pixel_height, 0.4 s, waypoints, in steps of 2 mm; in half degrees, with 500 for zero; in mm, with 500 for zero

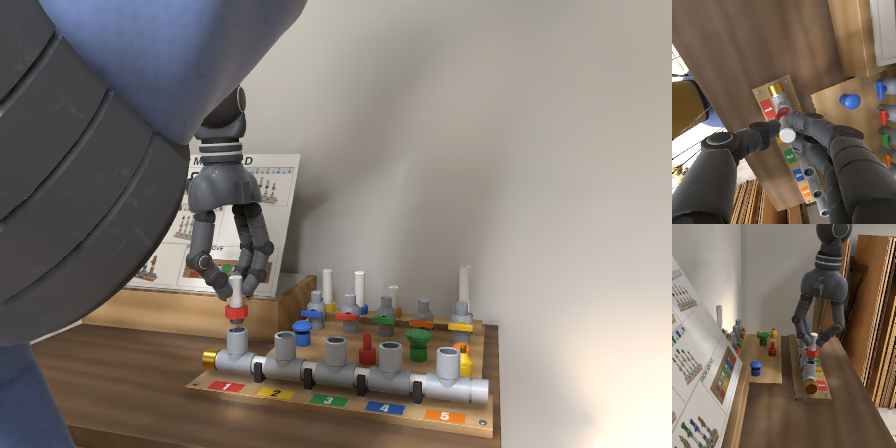R -154 190 748, 4 100 4, 66 -6 75, 6, tips 0 -15 176, 15 12 177, -15 15 178. Camera 1168, 0 14 99, 100 1 0

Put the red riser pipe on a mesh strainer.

R232286486498500500494t500510496i500494498m500488495
